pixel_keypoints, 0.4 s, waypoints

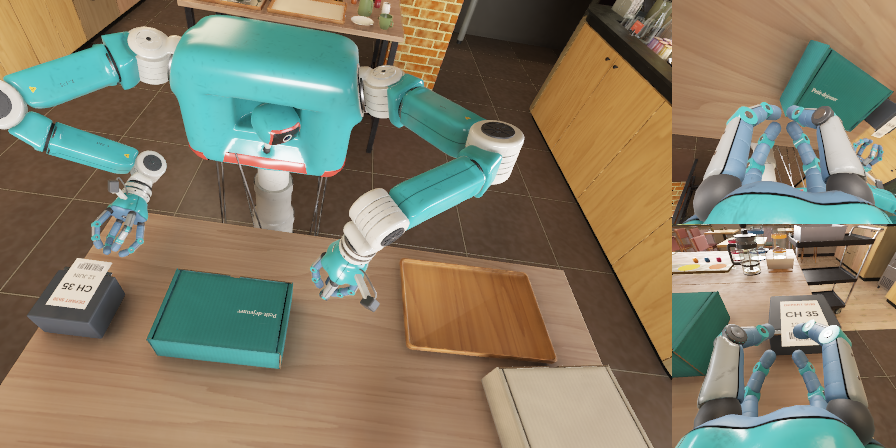R -490 52 786, -14 88 -45, -75 20 63, 33, tips 0 -23 123, 23 0 123, 0 23 123, -23 0 123. L -17 120 683, -38 60 71, -35 61 -71, 14, tips 0 13 123, 13 0 123, 0 -14 123, -13 0 123. Base. Camera 1636, 13 -65 -75

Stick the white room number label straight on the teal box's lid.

R284472523268535515258543515i500500500m500501500r500500500 L516541500488601503494585497t500500500i500500500m500501500r500500500
